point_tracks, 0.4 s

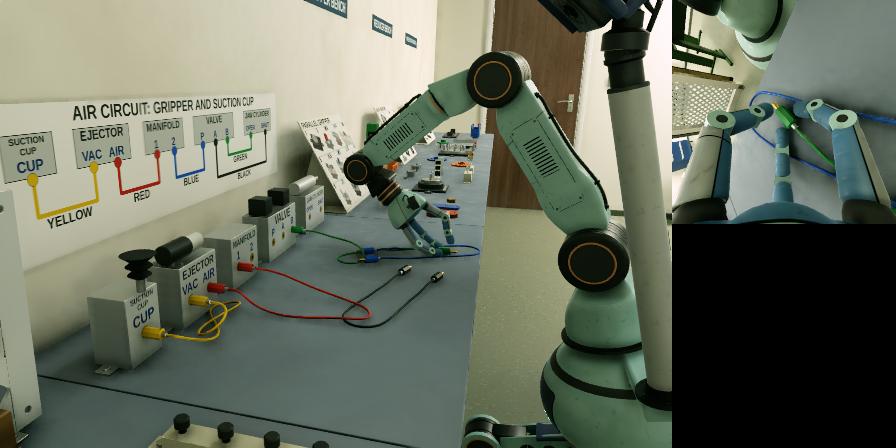R 237 49 1187, 69 72 -5, -65 65 39, 29, tips 0 -23 147, 20 9 147, -21 9 147. Base. Camera 371, 0 -97 -26
0: (402.9, 206.5, 1.193)
1: (448.2, 237.7, 1.178)
2: (432.4, 251.6, 1.197)
3: (0.000, -0.023, 0.147)
4: (0.020, 0.009, 0.147)
5: (-0.021, 0.009, 0.147)
base: (0.000, 0.000, 0.000)

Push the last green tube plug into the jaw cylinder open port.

0: (403.8, 210.0, 1.194)
1: (444.5, 245.3, 1.184)
2: (438.0, 250.9, 1.192)
3: (0.000, -0.008, 0.141)
4: (0.002, 0.001, 0.139)
5: (-0.003, 0.002, 0.139)
